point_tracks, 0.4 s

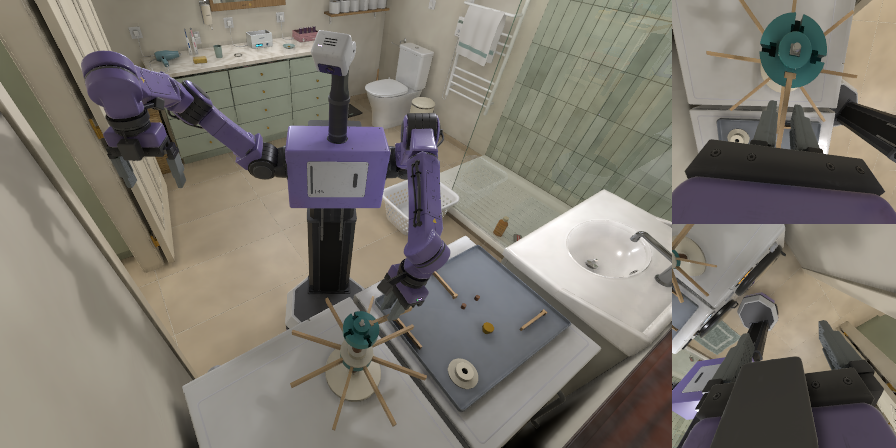R -388 -95 703, -4 71 70, -100 0 -5, 94. L 136 214 811, -26 75 60, -41 -65 64, 22. Base. Camera 1022, 4 -71 -70
0: (132.5, 127.7, 0.619)
1: (181.9, 178.9, 0.706)
2: (127.3, 178.7, 0.700)
10: (408.9, 277.7, 0.738)
11: (385.4, 302.4, 0.824)
12: (394.1, 316.2, 0.798)
base: (0.000, 0.000, 0.000)

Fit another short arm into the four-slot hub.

0: (132.8, 127.8, 0.619)
1: (182.2, 179.0, 0.706)
2: (127.6, 178.7, 0.700)
10: (450.3, 278.6, 0.731)
11: (428.0, 298.4, 0.830)
12: (429.8, 313.2, 0.800)
